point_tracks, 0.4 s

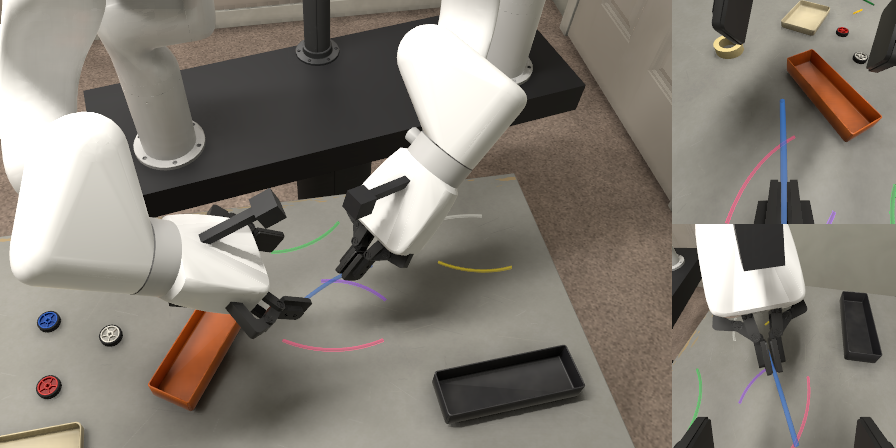R -61 56 719, 73 15 67, 36 75 -56, 88. L 26 47 794, -59 75 29, -61 -65 46, 4. Camera 782, 0 -60 -80
0: (188.0, 260.7, 0.638)
1: (267.0, 236.4, 0.749)
2: (296.3, 311.8, 0.689)
10: (415.9, 186.7, 0.759)
11: (350.1, 254.0, 0.799)
12: (361.9, 266.8, 0.788)

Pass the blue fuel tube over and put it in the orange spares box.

0: (78.7, 253.7, 0.607)
1: (183.6, 237.5, 0.714)
2: (194.3, 321.0, 0.651)
10: (321.9, 187.3, 0.763)
11: (274.6, 267.0, 0.797)
12: (287.0, 275.6, 0.790)
